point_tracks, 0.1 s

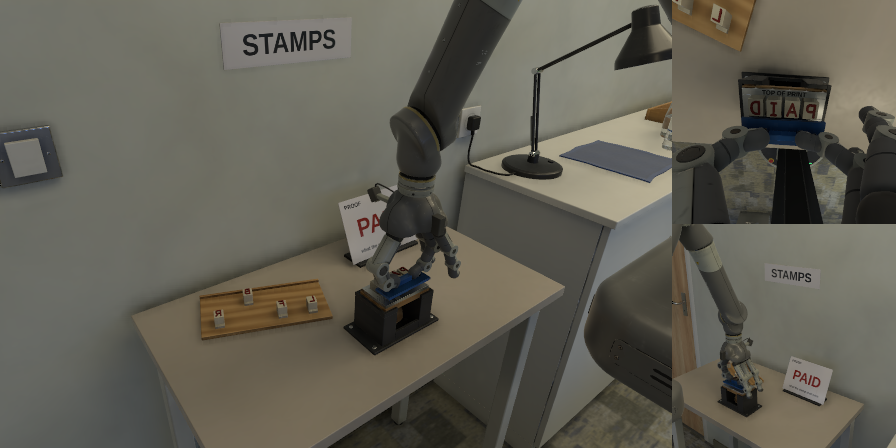R 124 101 848, -3 89 46, 79 -26 55, 29, tips 0 -29 158, 30 100 174, 0 23 160, -30 101 173. Base. Camera 599, 2 -88 -47
0: (410.6, 219.5, 0.793)
1: (393.6, 283.1, 0.835)
2: (413.0, 274.4, 0.862)
3: (0.000, -0.029, 0.158)
4: (0.030, 0.100, 0.174)
5: (0.000, 0.023, 0.160)
6: (-0.030, 0.101, 0.173)
base: (0.000, 0.000, 0.000)

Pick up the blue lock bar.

0: (410.3, 222.7, 0.796)
1: (396.2, 284.6, 0.842)
2: (409.8, 278.5, 0.861)
3: (0.000, -0.026, 0.157)
4: (0.030, 0.101, 0.173)
5: (0.000, 0.019, 0.158)
6: (-0.030, 0.100, 0.174)
